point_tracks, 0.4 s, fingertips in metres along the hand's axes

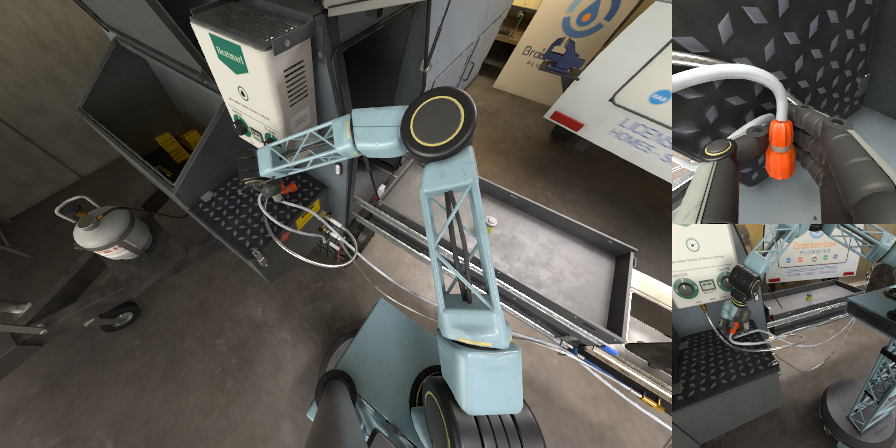R -243 -145 895, -6 3 100, -41 -91 0, 6, tips 0 -18 174, 30 1 177, 0 11 177, -30 15 177. Base. Camera 1853, 0 -51 -86
0: (266.9, 179.9, 0.775)
1: (275.4, 189.6, 0.895)
2: (272.7, 183.6, 0.895)
3 thumb: (0.000, -0.018, 0.174)
4 index: (0.030, 0.001, 0.177)
5 middle: (0.000, 0.011, 0.177)
6 ring: (-0.030, 0.015, 0.177)
base: (0.000, 0.000, 0.000)

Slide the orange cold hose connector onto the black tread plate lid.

0: (266.1, 179.8, 0.774)
1: (274.5, 188.8, 0.894)
2: (272.4, 184.2, 0.894)
3 thumb: (0.000, -0.014, 0.173)
4 index: (0.030, -0.002, 0.176)
5 middle: (0.000, 0.009, 0.177)
6 ring: (-0.030, 0.012, 0.177)
